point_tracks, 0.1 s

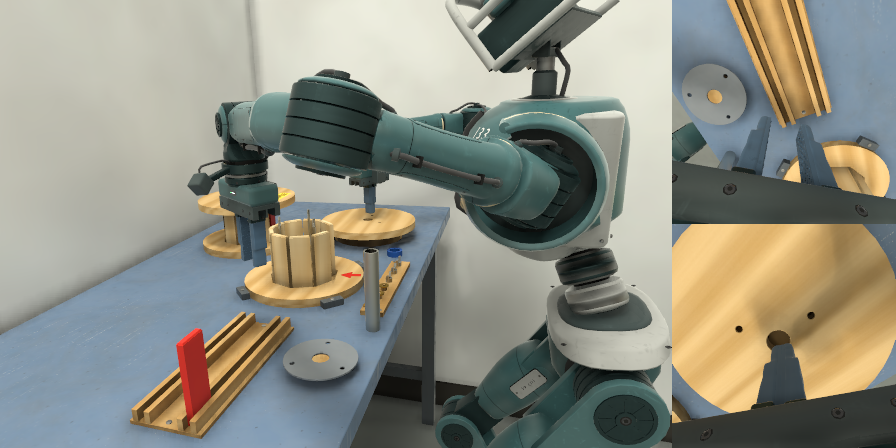R 95 -43 1374, 5 96 28, 73 -23 65, 0. L -132 50 794, 4 96 28, -61 -20 76, 28. Base. Camera 424, -5 -96 -28
0: (367.9, 164.5, 1.340)
1: (366.7, 208.3, 1.367)
2: (371.7, 206.8, 1.380)
10: (245.6, 180.6, 0.760)
11: (245.4, 250.7, 0.812)
12: (259.9, 258.2, 0.775)
base: (0.000, 0.000, 0.000)

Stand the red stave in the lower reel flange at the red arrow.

0: (367.9, 164.3, 1.340)
1: (366.8, 208.1, 1.367)
2: (371.7, 206.6, 1.380)
10: (229.8, 188.0, 0.712)
11: (228.5, 262.6, 0.762)
12: (247.6, 269.8, 0.730)
